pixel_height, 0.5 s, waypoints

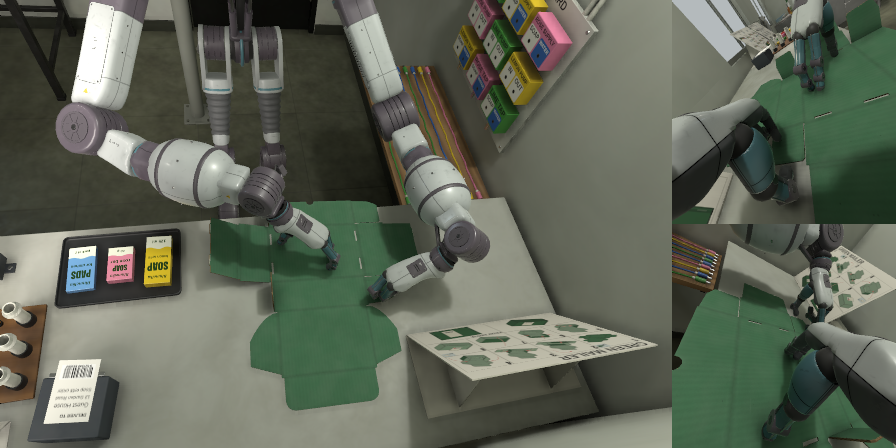R 84 985 486, 3 100 -2, 93 -3 -36, 119, tips 20 -14 151, 30 129 154, 6 129 154. L 304 1002 395, -8 100 -6, 88 10 46, 30, tips 24 -24 134, 24 -94 137, 8 -54 93. Base. Camera 1005, 14 86 50, 99 -16 0

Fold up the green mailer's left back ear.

R305252006502500503499t502500500i500500500m500503502 L383291002500500501501t500501501i500501500m500500501
